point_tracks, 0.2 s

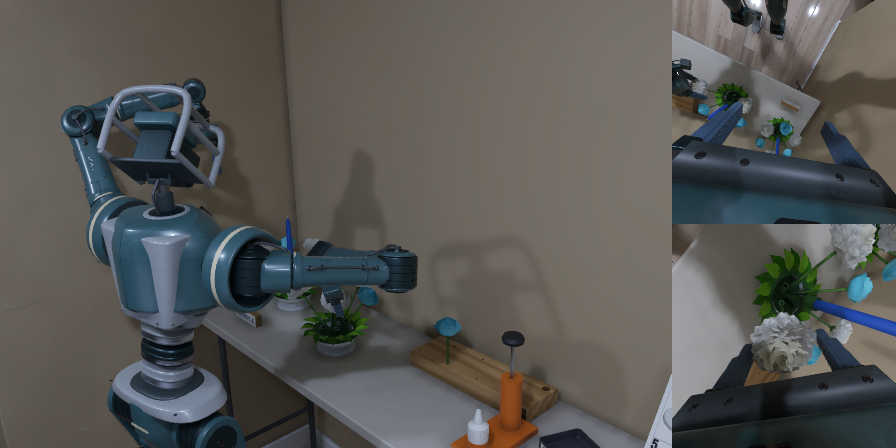R 1 203 1891, 18 59 79, -21 -76 62, 85. L -364 -155 1892, 5 94 33, -78 -17 61, 110. Base. Camera 1037, -5 -94 -33
0: (327.2, 273.9, 1.796)
1: (339.3, 313.5, 1.858)
2: (331.4, 281.7, 1.923)
10: (196.8, 123.0, 1.852)
11: (186.6, 163.6, 1.931)
12: (218.0, 169.4, 1.852)
base: (0.000, 0.000, 0.000)

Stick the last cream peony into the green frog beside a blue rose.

0: (328.9, 276.2, 1.804)
1: (340.8, 315.3, 1.867)
2: (333.1, 284.2, 1.930)
